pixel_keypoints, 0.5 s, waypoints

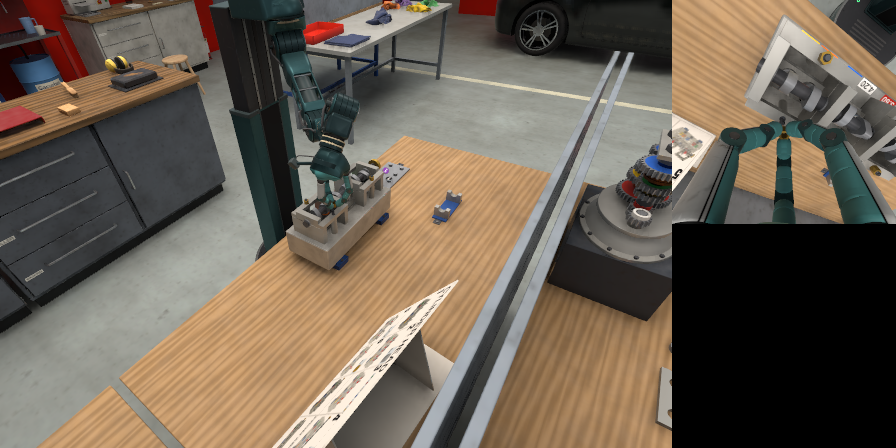R -9 -60 985, 6 76 65, 57 -56 60, 8, tips 0 -11 152, 10 6 152, -12 7 152. Base. Camera 799, -6 -76 -65

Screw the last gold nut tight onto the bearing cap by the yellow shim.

R493411503493472505498465500t500507496i489494494m510494495 B500500500
